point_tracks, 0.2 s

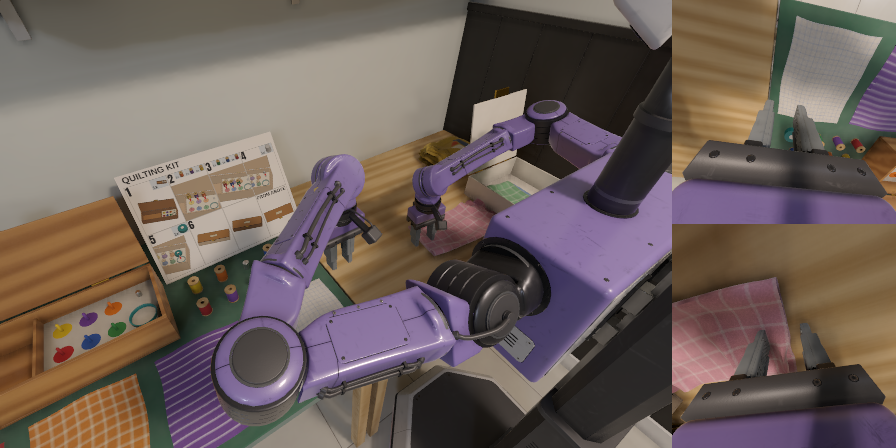R 260 41 996, 9 72 69, -92 32 -23, 44. L 7 74 719, 2 74 67, -84 37 -38, 29. Base. Camera 717, -2 -74 -67
0: (425.9, 206.4, 0.914)
1: (430.9, 233.1, 1.003)
2: (412.6, 240.2, 0.989)
10: (337.4, 215.5, 0.638)
11: (328.7, 262.1, 0.709)
12: (347.6, 252.9, 0.728)
base: (0.000, 0.000, 0.000)

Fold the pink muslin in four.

0: (427.0, 207.0, 0.917)
1: (431.1, 233.8, 1.006)
2: (414.6, 240.3, 0.993)
10: (337.1, 215.4, 0.639)
11: (328.5, 262.0, 0.710)
12: (347.4, 252.8, 0.729)
